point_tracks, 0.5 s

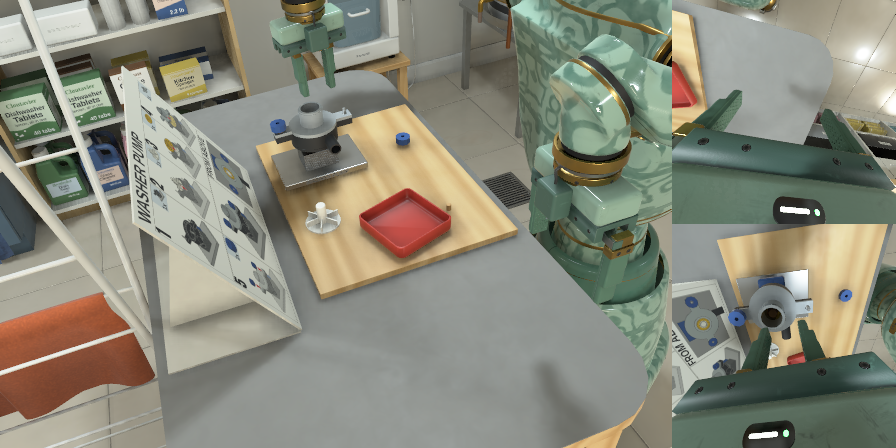R -32 -240 1006, 13 75 65, 90 -37 24, 38. L 262 34 661, 11 75 66, 31 60 -74, 110. Base. Camera 658, -11 -75 -66
0: (304.6, 14.5, 0.928)
1: (300.6, 88.4, 0.999)
2: (331.4, 77.7, 1.014)
10: (585.7, 167.5, 0.582)
11: (605.4, 293.5, 0.613)
12: (535.6, 219.2, 0.709)
base: (0.000, 0.000, 0.000)

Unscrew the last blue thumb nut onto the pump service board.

0: (258.2, 34.6, 0.928)
1: (258.1, 100.2, 1.016)
2: (288.0, 103.3, 0.995)
10: (585.8, 167.7, 0.582)
11: (605.5, 293.7, 0.613)
12: (535.7, 219.3, 0.709)
